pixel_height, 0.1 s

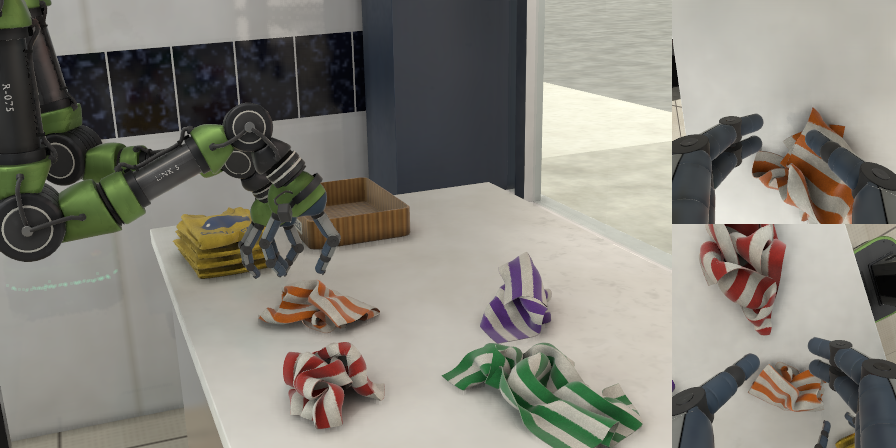R -81 472 1276, -2 100 5, -99 -2 12, 45, tips 0 -32 145, 12 30 147, -12 31 147. L -158 574 1540, -16 99 -6, 93 16 34, 39, tips 0 29 145, 12 -27 146, -12 -28 146. Base. Camera 644, -2 30 95, 100 5 0

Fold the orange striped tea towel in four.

R300263172500500500501t500500500i500500500m500501500 L270270063506507483505t500503500i500497500m500497500 B500500500
